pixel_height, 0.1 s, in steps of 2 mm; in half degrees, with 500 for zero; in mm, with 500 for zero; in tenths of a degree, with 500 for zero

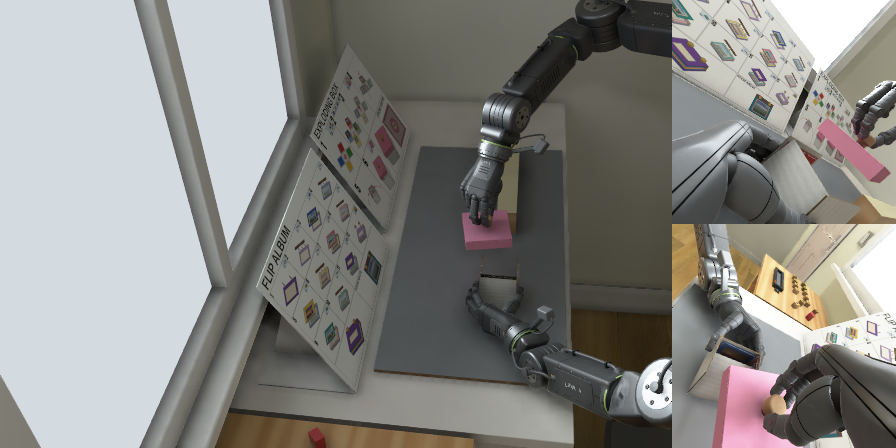R 190 991 1204, 0 100 1, -58 1 -81, 14, tips 13 25 104, 21 52 105, 4 50 105, -8 36 47, -18 35 43. L 199 1085 1100, 23 9 97, 97 0 -24, 68, tips 13 2 105, 17 -79 106, 3 -79 106, -10 -81 103, -24 -84 88. Base. Camera 1901, -6 63 77, 100 10 0

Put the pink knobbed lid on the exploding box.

R494235455499516500487t501514496i499493498m500493497r500500500l500500500 L496289408500500500485t498470499i500508501m500523496r500502500l500500500 B500500500
